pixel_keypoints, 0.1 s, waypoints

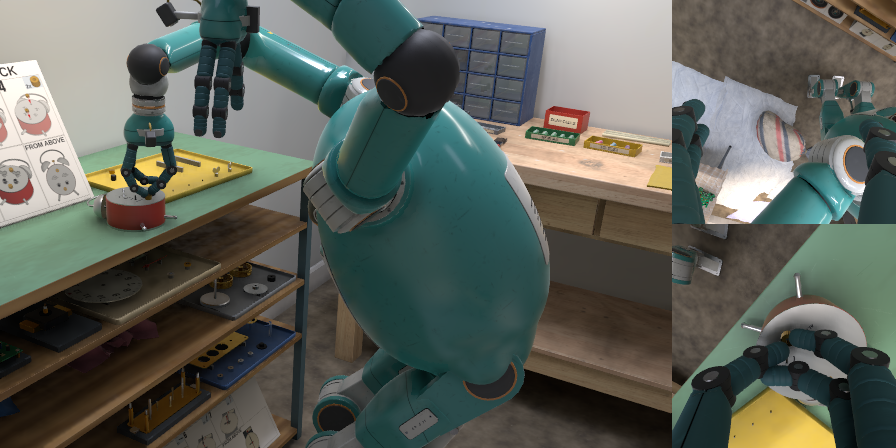R -351 -66 1487, -7 93 35, -95 5 -31, 0, tips 0 -4 142, 12 12 143, -12 -11 126. L -143 -144 1005, -6 93 36, 11 -35 93, 126, tips 0 75 145, 12 -74 147, -12 -74 147. Base. Camera 559, 6 -93 -36

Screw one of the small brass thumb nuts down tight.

R315359500320452495311450504t500525481i500473485m500498499 L388187500 B500500500
